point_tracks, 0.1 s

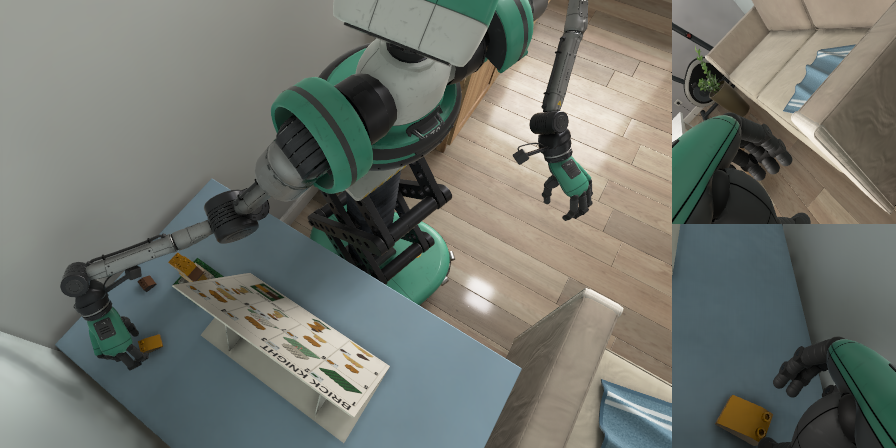R -459 279 1013, 4 46 89, 41 80 -44, 46, tips 15 16 124, 24 77 125, 7 77 125, -10 40 66, -22 39 60. L 550 -41 1087, 12 58 80, -56 -63 54, 46, tips 15 -17 124, 21 -77 125, 4 -78 125, -12 -78 122, -27 -80 109. Base. Camera 1782, -4 -46 -89
0: (111.0, 331.3, 0.907)
1: (133.5, 331.0, 1.028)
2: (139.5, 357.3, 0.999)
3: (0.015, 0.016, 0.124)
4: (0.024, 0.077, 0.125)
5: (0.007, 0.077, 0.125)
6: (-0.010, 0.040, 0.066)
7: (-0.022, 0.039, 0.060)
10: (571.8, 173.8, 0.991)
11: (545.9, 198.3, 1.105)
12: (567.9, 214.5, 1.070)
13: (0.015, -0.017, 0.124)
14: (0.021, -0.077, 0.125)
15: (0.004, -0.078, 0.125)
16: (-0.012, -0.078, 0.122)
17: (-0.027, -0.080, 0.109)
base: (0.000, 0.000, 0.000)

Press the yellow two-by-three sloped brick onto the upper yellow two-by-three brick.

0: (117.5, 331.5, 0.933)
1: (139.2, 333.4, 1.051)
2: (144.2, 354.5, 1.027)
3: (0.015, 0.024, 0.124)
4: (0.023, 0.069, 0.125)
5: (0.007, 0.069, 0.125)
6: (-0.010, 0.040, 0.065)
7: (-0.021, 0.039, 0.060)
13: (0.015, -0.016, 0.124)
14: (0.021, -0.078, 0.125)
